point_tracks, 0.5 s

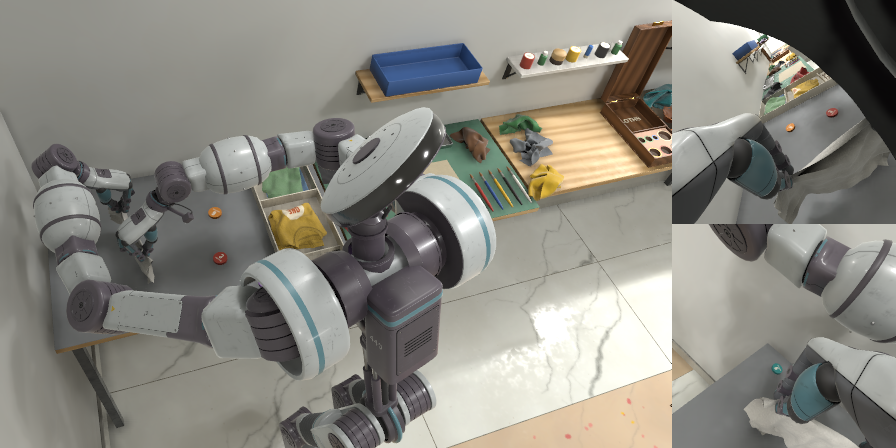R -540 83 1608, -15 63 76, -84 33 -43, 0, tips 20 46 154, 31 60 154, 5 60 154. L -628 -51 1702, -6 60 80, -85 38 -35, 0, tips 21 -48 154, 30 -63 155, 6 -57 153. Base. Camera 1531, 10 -61 -78
0: (135.0, 226.0, 1.516)
1: (143.6, 251.7, 1.612)
2: (136.5, 254.2, 1.604)
3: (0.020, 0.046, 0.154)
4: (0.031, 0.060, 0.154)
5: (0.005, 0.060, 0.154)
10: (110.7, 178.8, 1.605)
11: (117.5, 206.9, 1.698)
12: (124.2, 204.4, 1.705)
13: (0.021, -0.048, 0.154)
14: (0.030, -0.063, 0.155)
15: (0.006, -0.057, 0.153)
base: (0.000, 0.000, 0.000)

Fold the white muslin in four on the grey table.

0: (134.8, 225.5, 1.515)
1: (143.5, 251.4, 1.611)
2: (136.4, 253.9, 1.602)
3: (0.025, 0.081, 0.139)
4: (0.028, 0.039, 0.144)
5: (0.007, 0.051, 0.149)
10: (110.5, 178.3, 1.604)
11: (117.3, 206.5, 1.696)
12: (124.1, 203.9, 1.703)
13: (0.025, -0.081, 0.139)
14: (0.028, -0.039, 0.144)
15: (0.007, -0.050, 0.149)
